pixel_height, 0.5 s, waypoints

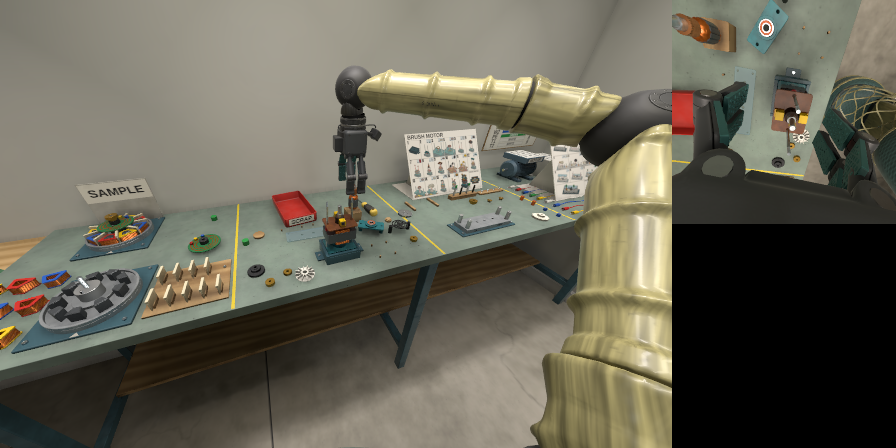R 43 250 599, 0 100 1, 19 1 -98, 88. Base. Head -15 33. Camera 479, 0 54 84, 100 0 0

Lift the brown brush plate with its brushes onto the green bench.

R338213145500485500500 B500500500 E499500
